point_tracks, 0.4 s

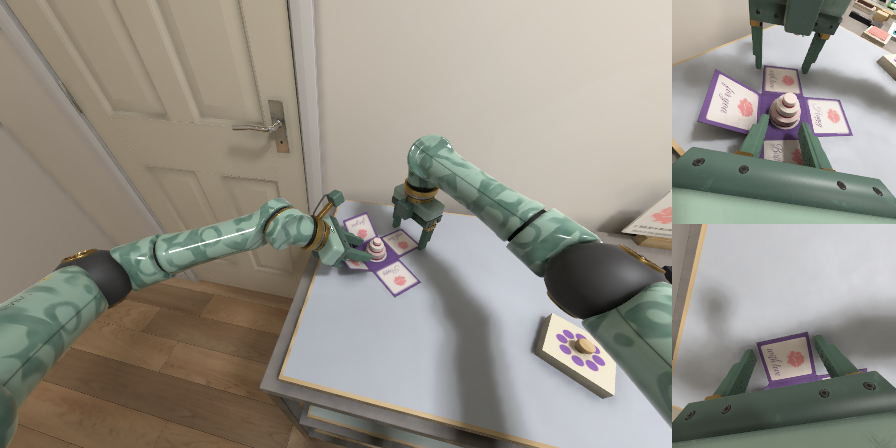R 185 24 580, 4 73 69, 49 59 -65, 82. L 60 58 530, 76 28 58, 30 64 -71, 42. Base. Camera 447, 0 -74 -67
0: (417.8, 194.2, 0.497)
1: (394.6, 220.9, 0.612)
2: (422.4, 245.5, 0.547)
10: (319.3, 235.0, 0.460)
11: (366.1, 257.7, 0.508)
12: (355.9, 238.7, 0.551)
base: (0.000, 0.000, 0.000)

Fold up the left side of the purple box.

0: (416.6, 199.2, 0.506)
1: (393.6, 224.6, 0.621)
2: (420.9, 249.3, 0.556)
10: (320.7, 238.7, 0.468)
11: (366.4, 261.2, 0.516)
12: (356.4, 242.1, 0.560)
